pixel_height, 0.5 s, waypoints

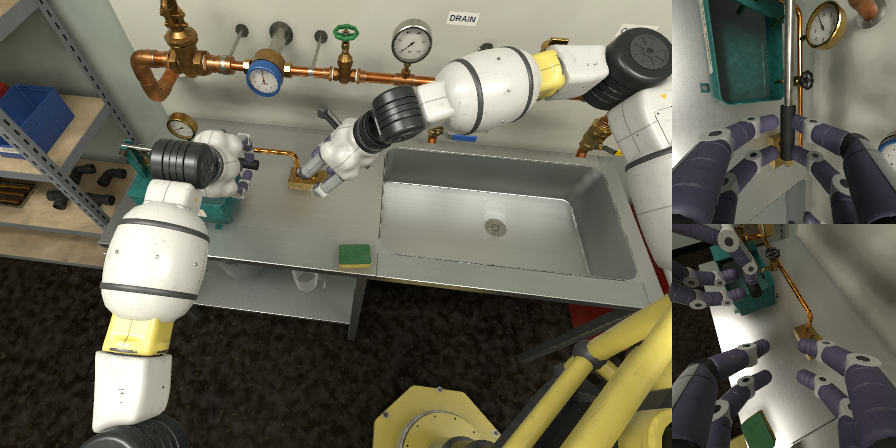R -44 735 627, -49 82 30, 52 0 86, 44, tips 29 -35 235, 29 35 235, -29 35 235, -29 -34 235. L -266 734 642, 1 76 65, 14 -65 75, 18, tips 29 22 235, 29 -21 235, -29 -21 235, -29 23 235. Camera 965, 0 85 53, 100 -1 0

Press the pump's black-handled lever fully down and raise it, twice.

R317169229500500500499t500500500i500500500m500500500r500500500 L238173191501500512499t500500500i500500500m500500500r500497500
